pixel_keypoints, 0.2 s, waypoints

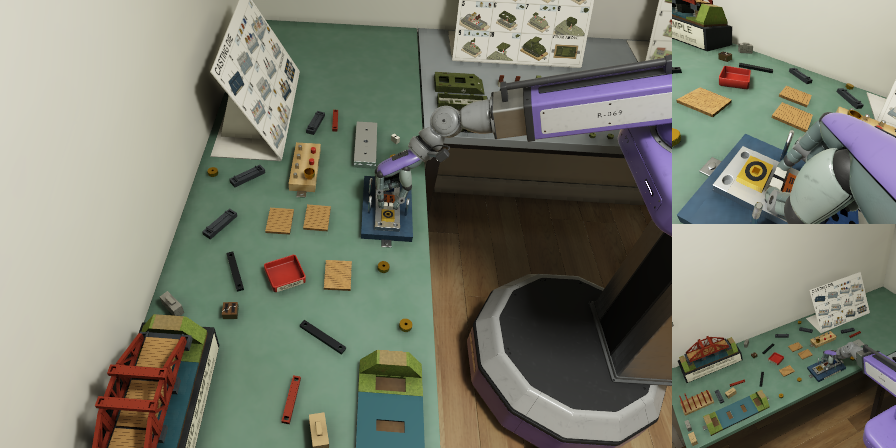R 125 -49 1287, -7 91 42, -100 -7 -1, 2, tips 15 32 122, 16 64 122, 7 33 70, -8 28 64, -17 30 56. Base. Camera 975, 2 -66 -75

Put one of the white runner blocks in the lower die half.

R557396500554468500548467500t500501500i500498500m500500500r500500498l500500500 B500500500
